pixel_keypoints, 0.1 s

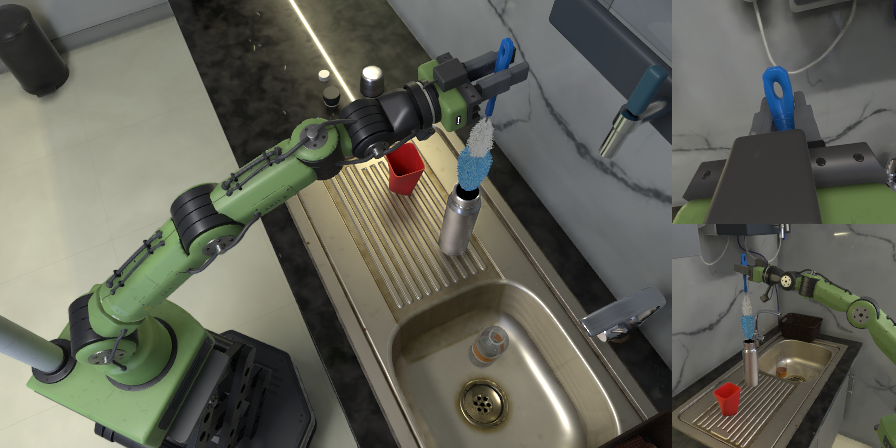R 246 -221 724, 92 -40 2, 36 80 -48, 24. Camera 1905, -7 -49 -87

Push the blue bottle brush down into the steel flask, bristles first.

R596313500671255492678270508
